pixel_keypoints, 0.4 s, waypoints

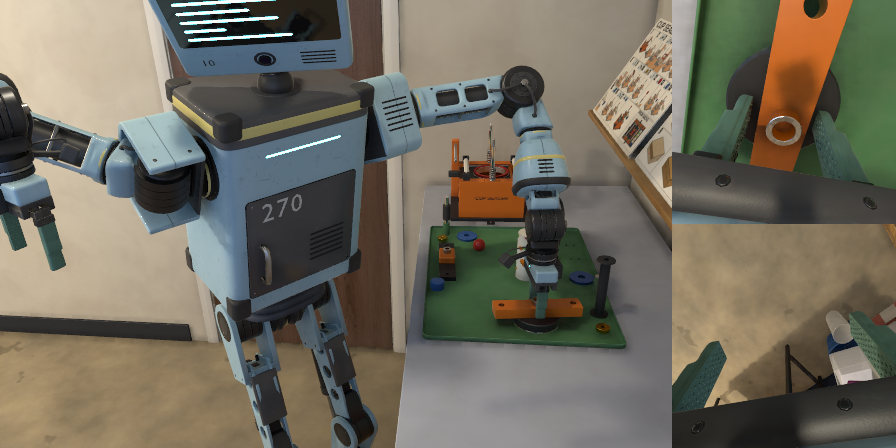R -451 40 910, 8 90 43, 78 22 -59, 110. L 465 188 1400, 6 90 43, 5 -44 90, 54. Base. Camera 1627, -7 -90 -43

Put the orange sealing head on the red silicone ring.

R178427501182522500223554500 L703555502694609502702636502 B500500500
